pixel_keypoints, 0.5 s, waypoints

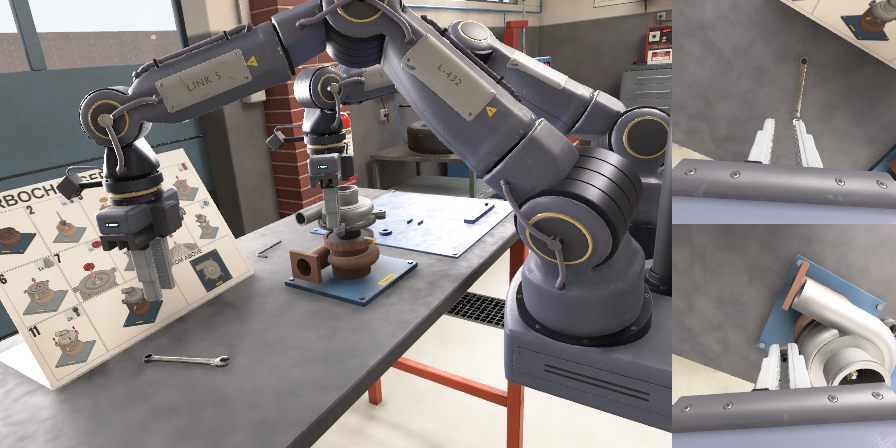R -4 -8 839, 10 94 32, 13 -33 94, 9. L -237 82 638, 10 94 32, 21 -34 92, 22. Base. Camera 394, -10 -94 -32

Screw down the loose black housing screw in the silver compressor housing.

R491391493506494496491491490 L303462500 B500500500
